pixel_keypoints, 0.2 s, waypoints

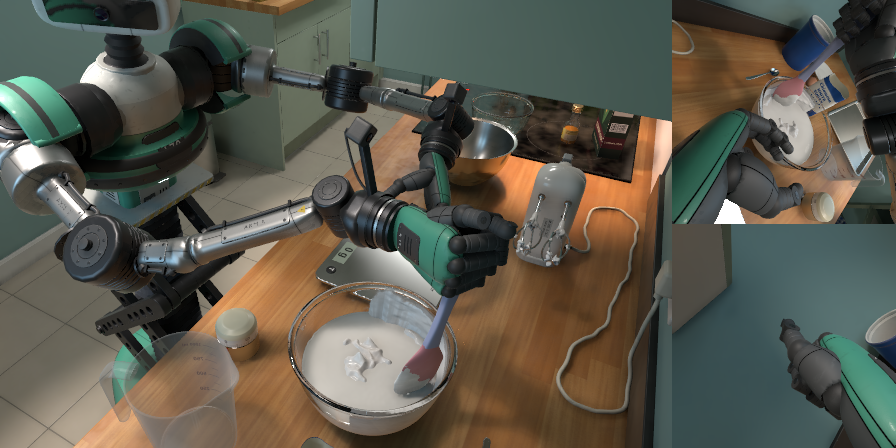R 194 16 506, 100 0 -6, -5 47 -88, 0, tips 54 100 78, 23 46 56, 5 45 53, -12 42 46, -29 41 44. L 75 -3 744, -85 49 -17, -52 -77 37, 34, tips 15 -22 124, 23 -71 125, 6 -71 125, -10 -40 66, -21 -39 59. Base. Camera 632, 0 -80 -61

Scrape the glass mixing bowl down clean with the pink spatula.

R579499538692489545698503546t500500500i501502500m500503500r500502499l500501500 L616437500t500500500i500501500m500500500r500500500l500500500 B500500500
